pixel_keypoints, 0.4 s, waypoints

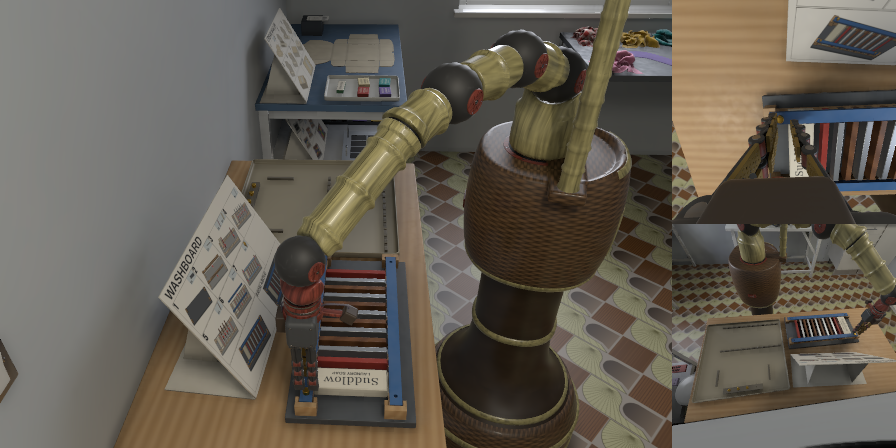R -55 285 1067, 1 81 58, 5 -58 81, 20. Base. Camera 950, -1 -81 -59

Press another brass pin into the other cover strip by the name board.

R492558608492636601494612602 B500500500
